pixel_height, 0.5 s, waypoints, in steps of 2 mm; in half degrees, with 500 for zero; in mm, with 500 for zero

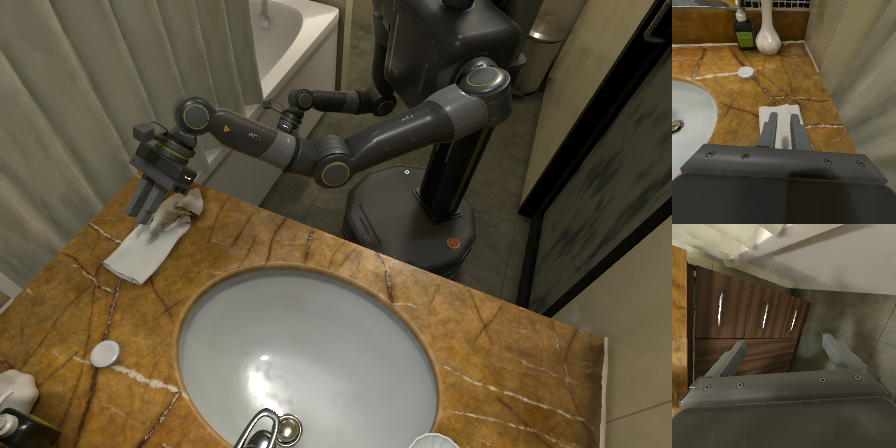R -170 958 931, -45 57 -69, -6 75 66, 110. L -338 625 458, -49 57 -66, -80 1 60, 18. Camera 1527, 3 81 58, 100 -4 0

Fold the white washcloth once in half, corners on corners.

R269158285500500500500 L121250419497511503500
